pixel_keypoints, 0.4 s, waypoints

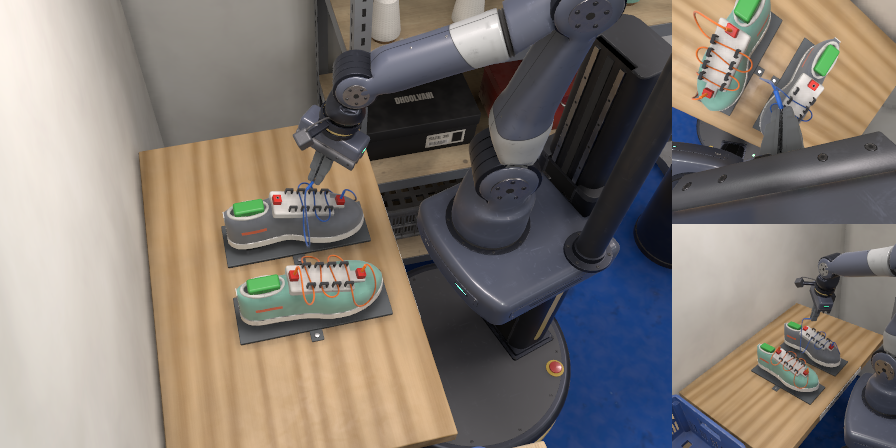R -33 -85 1264, -28 60 75, -85 -52 9, 2. Base. Camera 1239, 0 -56 -83

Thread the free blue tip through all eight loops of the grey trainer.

R490383555476450554467448549
